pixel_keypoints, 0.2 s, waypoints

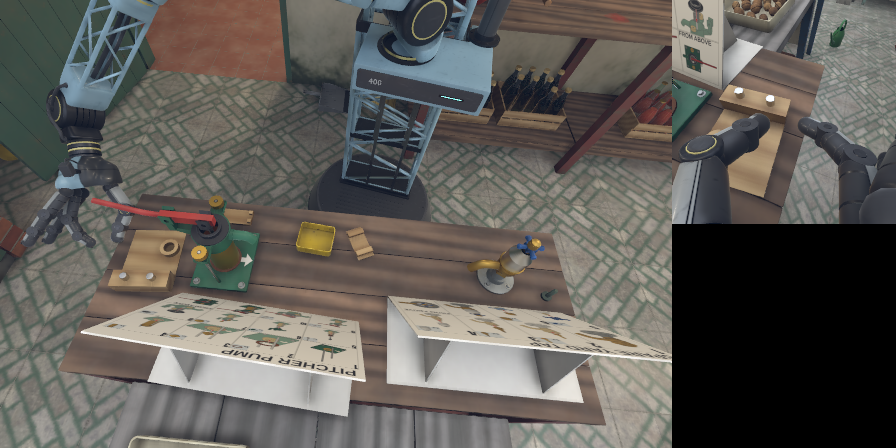R -523 26 745, 16 98 6, -97 17 -17, 32, tips 0 -29 176, 30 125 157, 0 27 178, -30 124 157. Base. Camera 780, 5 -51 -86

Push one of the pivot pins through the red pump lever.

R251467474285538482259550475t500500500i500500500m500500500r500500500 B500500500
